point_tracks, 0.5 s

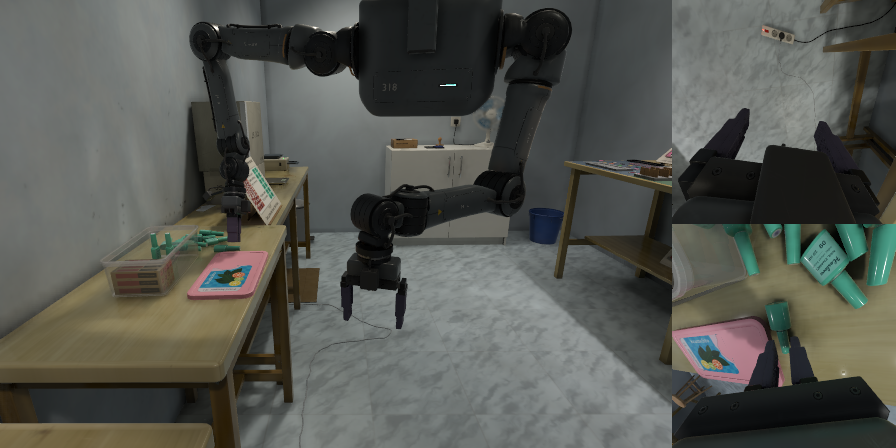R -307 43 1142, 1 100 -6, 4 6 100, 20. L 74 182 751, 2 96 29, -95 -8 30, 94. Base. Camera 408, -1 -96 -29
0: (233.4, 197.7, 1.149)
1: (231.1, 237.2, 1.122)
2: (235.1, 237.5, 1.162)
10: (373.1, 258.7, 0.716)
11: (344.6, 310.8, 0.768)
12: (401.1, 319.5, 0.733)
base: (0.000, 0.000, 0.000)

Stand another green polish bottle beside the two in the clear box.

0: (233.4, 204.7, 1.147)
1: (231.1, 244.4, 1.121)
2: (235.1, 244.4, 1.161)
10: (373.0, 258.8, 0.716)
11: (344.6, 310.8, 0.768)
12: (401.0, 319.6, 0.734)
